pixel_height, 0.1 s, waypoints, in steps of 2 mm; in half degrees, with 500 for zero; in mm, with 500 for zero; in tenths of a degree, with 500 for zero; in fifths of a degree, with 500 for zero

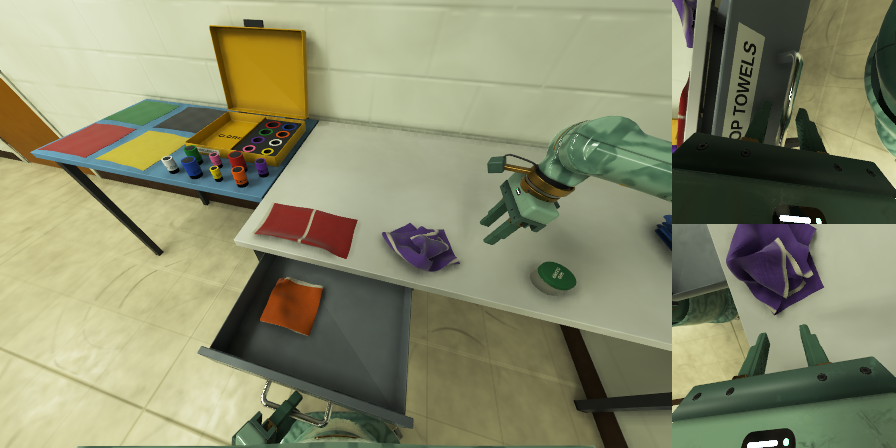R 338 379 316, -19 98 5, 26 0 96, 43. L -87 602 21, 55 51 66, -14 84 -53, 36. Base. Head 0 49. Camera 1299, 0 75 66, 100 0 0

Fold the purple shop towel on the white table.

R489229460500500500500 L288412353499500501500 B500500500 E495499
